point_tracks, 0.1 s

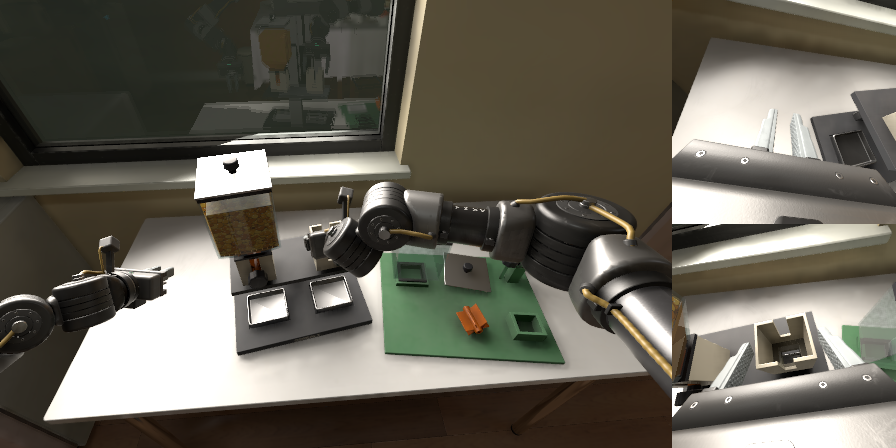R -13 27 717, -19 -5 98, 97 -18 18, 90. L -391 108 736, 7 -9 99, 100 6 -7, 20. Base. Camera 756, 0 -72 -69
0: (340.7, 240.7, 0.599)
1: (304.4, 240.1, 0.707)
2: (353.2, 230.5, 0.727)
10: (123.2, 286.1, 0.617)
11: (170.0, 271.5, 0.735)
12: (152.9, 270.2, 0.738)
base: (0.000, 0.000, 0.000)

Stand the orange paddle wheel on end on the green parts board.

0: (347.7, 230.9, 0.565)
1: (310.0, 231.6, 0.674)
2: (358.3, 222.4, 0.692)
10: (123.2, 286.2, 0.617)
11: (170.0, 271.6, 0.735)
12: (152.8, 270.2, 0.738)
